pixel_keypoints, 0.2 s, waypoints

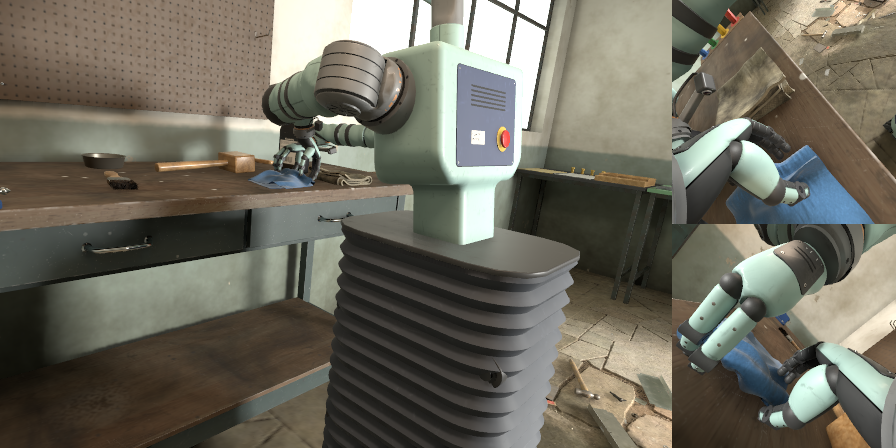R -158 -163 1401, -36 93 -10, -57 -31 -76, 42, tips 13 12 105, 18 67 105, 3 66 105. L -88 -146 1348, -27 96 -7, -47 -19 -86, 42, tips 13 -12 104, 18 -67 105, 4 -67 105. Base. Camera 1085, 9 -97 -23

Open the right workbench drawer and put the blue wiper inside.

R463366501456425504442412499t500500500i500500500m500500500 L482368501466420504475428498t500501500i500499500m500500500 B500500500
